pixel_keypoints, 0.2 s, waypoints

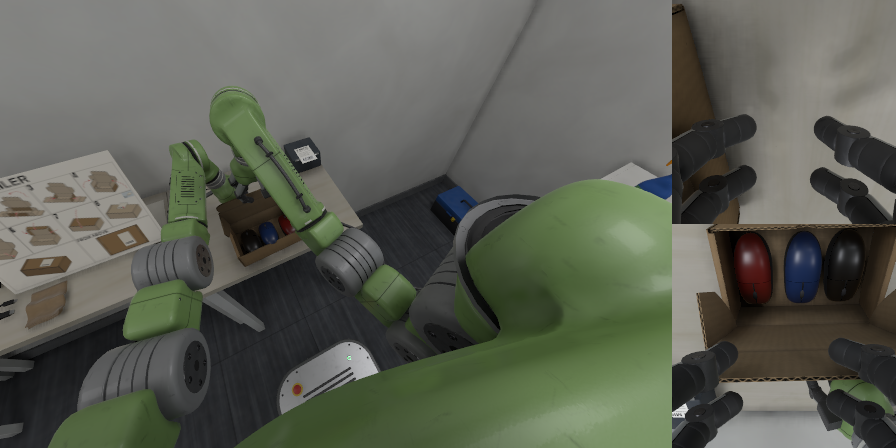R -197 -94 612, -16 31 94, -87 41 -28, 55, tips 18 -36 146, 18 35 146, -18 36 146, -18 -36 147. L -314 -66 809, 20 39 90, -44 -78 44, 35, tips 19 26 146, 18 -25 146, -18 -26 147, -18 26 146. Base. Camera 1475, 0 -56 -83

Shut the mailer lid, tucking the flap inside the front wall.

R420420509442447509413465506i500500500m500500500r500499499 L387443500407460503411481497t500500500i500500500m500500500r500500500 B500500500
